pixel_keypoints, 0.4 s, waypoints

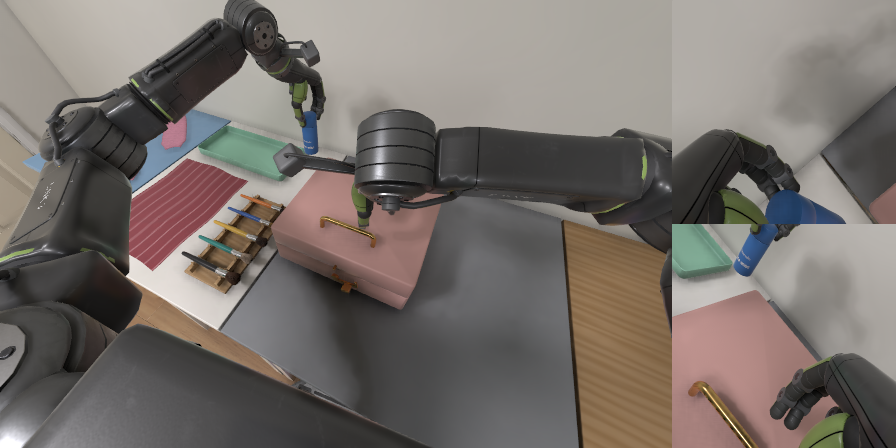R 48 -18 440, 0 62 78, 13 -78 62, 24, tips 16 28 123, 23 67 125, 6 67 124, -10 41 65, -21 39 59. L -63 -254 607, 1 63 78, -55 66 -52, 29, tips 15 -23 124, 25 -66 125, 6 -67 125, -10 -43 56, -22 -42 51. Base. Head 19 52. Camera 532, 0 -62 -79

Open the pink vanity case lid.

R520397516514499509516465518t500495501i500502501m500503502r500499502l500500502 L439242440444338454454329443t503467488i497517494m500516494r500501500l500500500 B500500500 E499500
